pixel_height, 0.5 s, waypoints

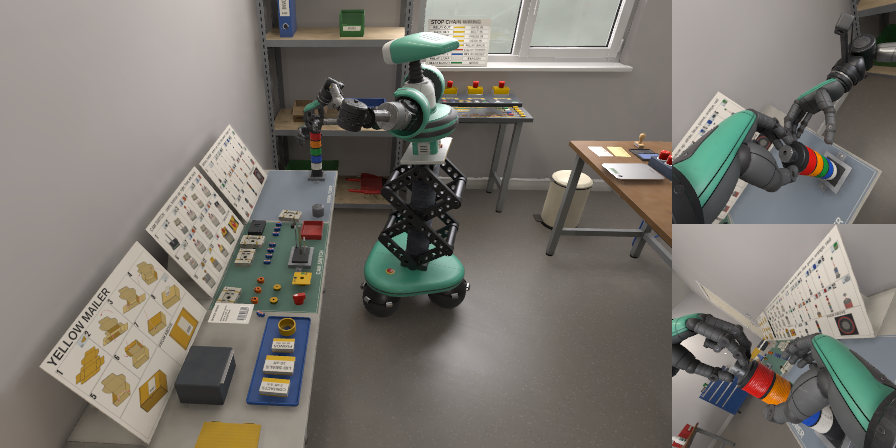R -124 747 1893, 43 2 -90, -90 0 -43, 71, tips 15 4 125, 21 90 125, 4 90 125, -12 91 121, -28 92 108. L -101 682 1849, 1 100 0, 87 -1 -50, 30, tips 15 -24 125, 24 -69 126, 6 -70 125, -10 -40 64, -22 -39 59. Base. Camera 942, -1 55 84, 100 1 0

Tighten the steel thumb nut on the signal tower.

R310135195500500500501t500500500i500500500m500500500r500499500 L314124262499385501488t500494500i499505500m501504500r500500502l501500499
